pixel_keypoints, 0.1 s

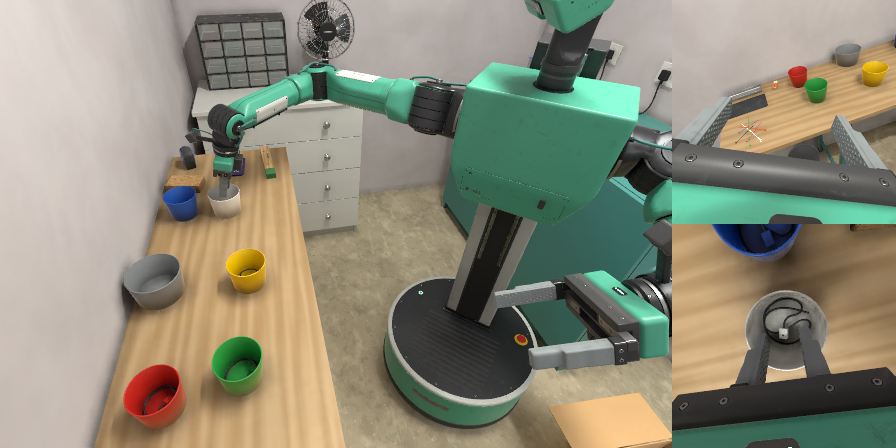R -321 -102 1059, -21 75 62, -7 -65 76, 33. L 218 119 433, -96 20 17, 11 -31 95, 110. Camera 693, 0 -76 -65

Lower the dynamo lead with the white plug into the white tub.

R397370473390436468393417477 L794624500
